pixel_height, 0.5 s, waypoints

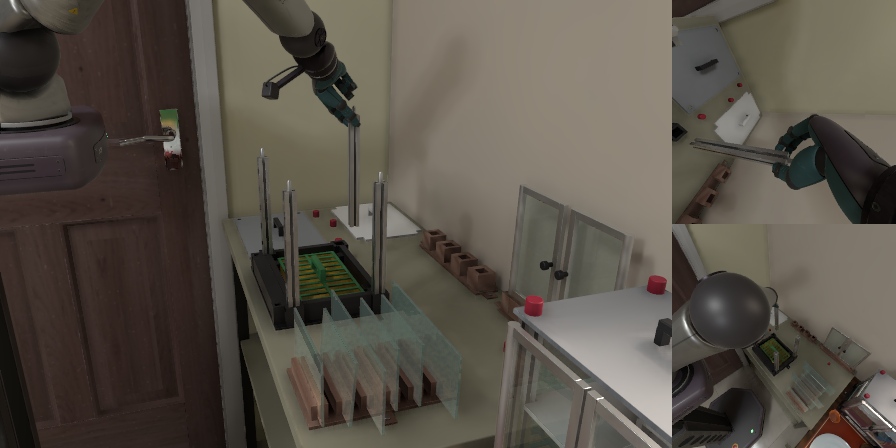R 29 208 1136, 62 76 18, -29 0 96, 14, tips 15 32 124, 23 60 126, 6 60 125, -10 43 56, -22 42 51. Base. Camera 506, 0 35 94, 100 1 0

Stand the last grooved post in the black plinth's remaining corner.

R336134269500500501487t502520493i498488496m499490496r500500500l501500500 B500500500
